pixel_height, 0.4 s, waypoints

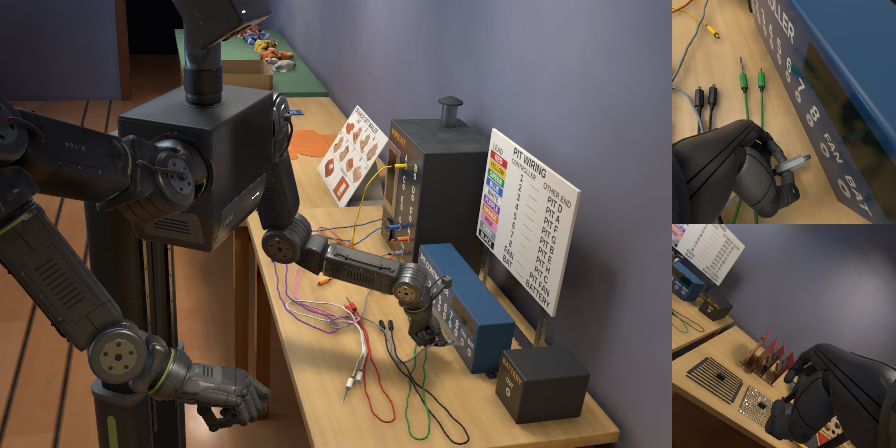R -88 649 763, 34 94 5, 93 -34 13, 13, tips 14 22 91, 14 58 91, 6 37 62, -9 34 56, -18 33 50. L 301 957 1416, 59 72 -38, 19 -58 -80, 2, tips 15 -28 90, 15 -48 92, 5 -38 52, -9 -37 47, -18 -35 43. Base. Camera 994, 2 42 91, 100 -5 0

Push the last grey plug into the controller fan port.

R242423344500500500501t500500500i500499500m500500500r500500500l500500499 L443347036500500500498t501493497i501507496m500500501r501501500l500500500 B500500499
